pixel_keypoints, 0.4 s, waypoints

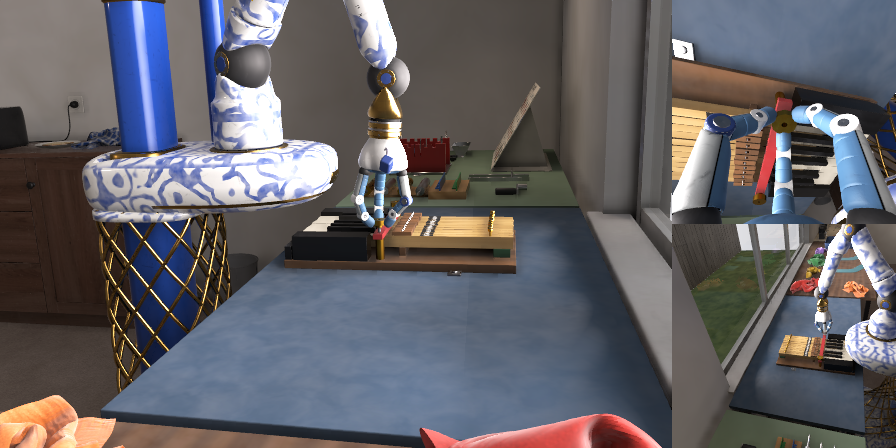R 79 -10 1251, -5 97 24, -86 -16 48, 21, tips 0 -18 145, 16 9 146, -17 9 146. Base. Camera 1137, -5 -97 -23

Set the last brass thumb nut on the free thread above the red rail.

R547399503549498504536495499t500510496i486493493m515492493 B500500500
